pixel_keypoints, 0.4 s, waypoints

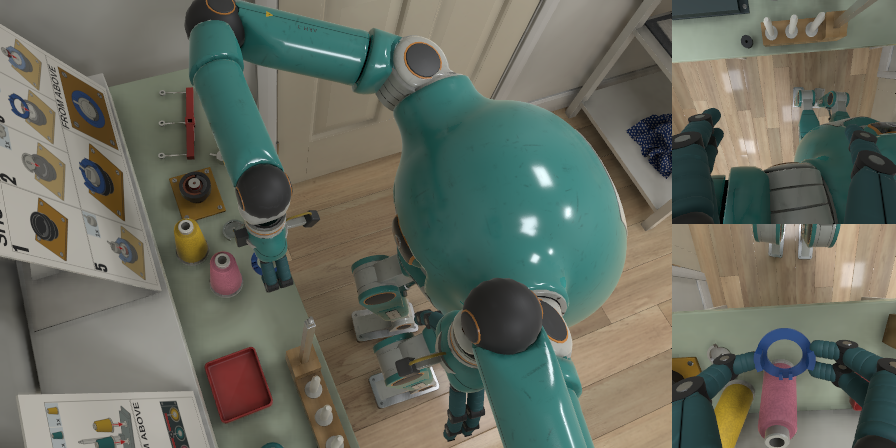R -116 62 996, -9 45 89, 37 84 -39, 47, tips 0 -33 134, 12 32 131, -12 31 131. L 134 191 767, -9 45 89, -26 -87 41, 126, tips 0 75 145, 12 -74 147, -12 -74 147. Base. Camera 989, 9 -45 -89

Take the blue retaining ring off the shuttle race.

R429547534426570528436610533t500522490i500483494m500482493 L629683500584640500621805500 B500500500
